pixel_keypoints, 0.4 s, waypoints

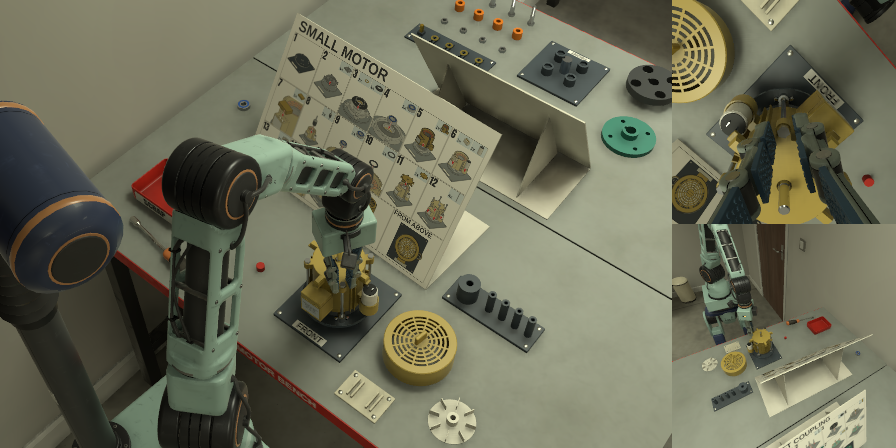R 12 99 1552, -1 62 78, -94 27 -22, 20. Base. Camera 1458, 1 -62 -78

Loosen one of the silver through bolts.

R507520500511578499500583502 B500500500
